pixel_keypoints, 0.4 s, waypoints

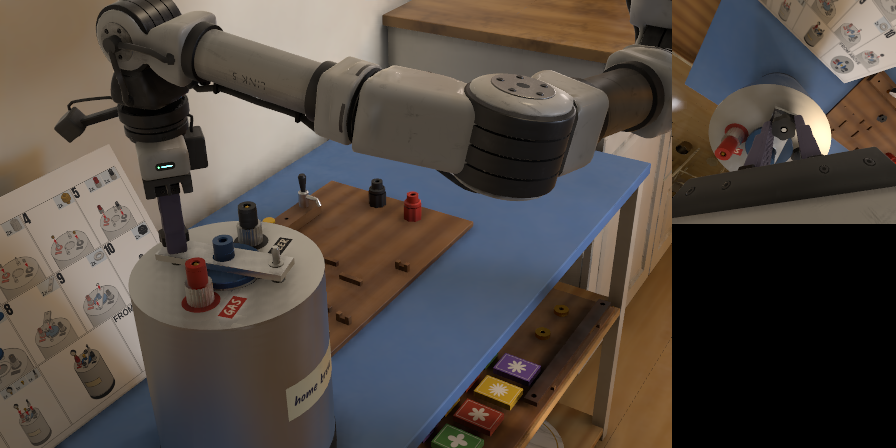R -175 9 945, 5 86 51, -27 -48 83, 30. Base. Camera 776, -5 -86 -51

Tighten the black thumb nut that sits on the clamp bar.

R323360500336518513341504488 B500500500
